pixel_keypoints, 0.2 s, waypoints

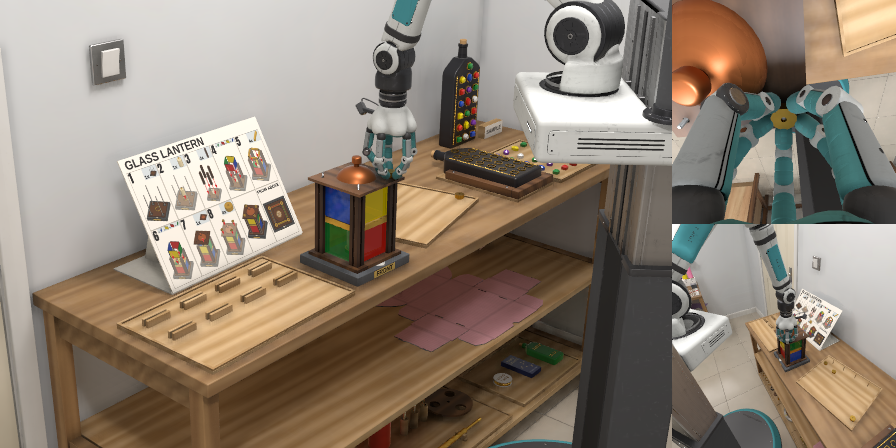R 119 -117 2229, -1 92 39, 97 10 -21, 21, tips 0 -19 146, 17 -6 146, 11 15 146, -11 14 146, -17 -6 146. Base. Camera 988, 1 -92 -39

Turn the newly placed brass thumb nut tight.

R555339500543415502563420498t500500500i501500500m501500500r500500500l500500500 B500500500
